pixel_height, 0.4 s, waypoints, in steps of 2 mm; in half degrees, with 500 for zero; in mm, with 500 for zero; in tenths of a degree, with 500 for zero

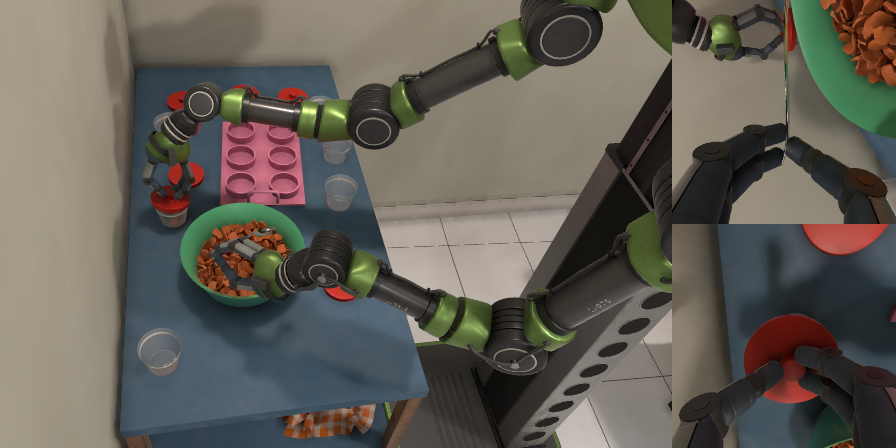R -270 968 919, -9 98 -15, 93 14 34, 10, tips 0 -9 144, 12 17 146, -12 18 146. L -119 882 682, -84 22 49, -2 90 -44, 0, tips 0 8 144, 12 -5 146, -12 -5 146. Base. Camera 1839, 8 75 66, 99 -11 0

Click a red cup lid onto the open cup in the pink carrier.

R165194432513500492490t500525485i500476490m500477490 L220255479500500500500t500477488i500523486m500525485 B500500500
